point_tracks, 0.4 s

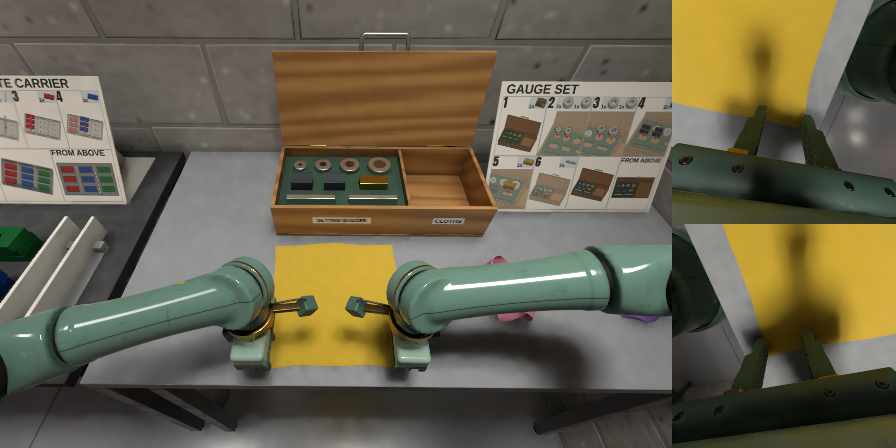R 111 226 572, -1 64 77, 3 -77 64, 41. L -123 224 568, 1 66 75, 0 75 -66, 41. Base. Head 0 50. Camera 602, 0 -64 -77
0: (409.3, 322.4, 0.480)
1: (398.7, 367.2, 0.553)
2: (395.4, 332.6, 0.591)
10: (251.4, 320.4, 0.477)
11: (262.9, 367.2, 0.548)
12: (267.8, 332.6, 0.587)
base: (0.000, 0.000, 0.000)
head: (-0.002, 0.872)

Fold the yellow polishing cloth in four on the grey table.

0: (408.3, 325.0, 0.486)
1: (397.9, 368.9, 0.558)
2: (394.6, 334.5, 0.597)
10: (252.3, 322.8, 0.483)
11: (263.6, 368.7, 0.554)
12: (268.5, 334.3, 0.594)
